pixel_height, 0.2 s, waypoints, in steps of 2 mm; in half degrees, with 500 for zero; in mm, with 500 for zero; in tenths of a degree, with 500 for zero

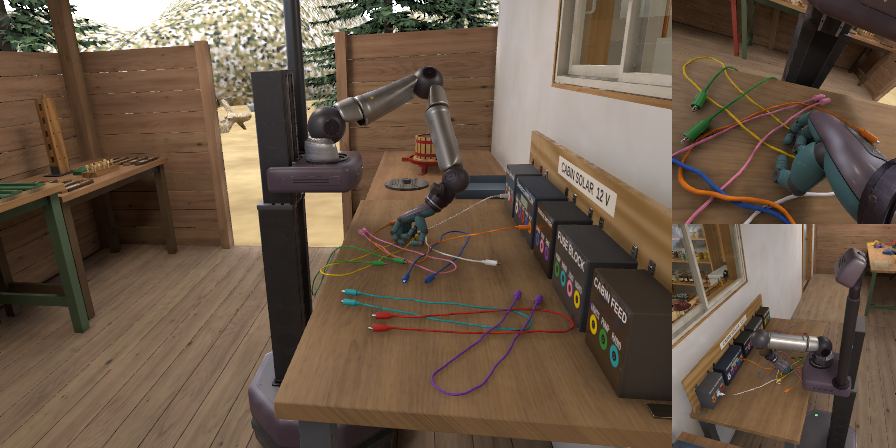R 184 511 1292, -16 94 -30, -88 0 47, 8, tips 18 31 106, 18 64 108, 6 43 72, -10 40 66, -22 40 58. Base. Camera 1309, -2 32 95, 100 5 0

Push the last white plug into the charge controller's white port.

R406246399500500500501t499499500i500500500m500500502r500500500l501499502 B500500500
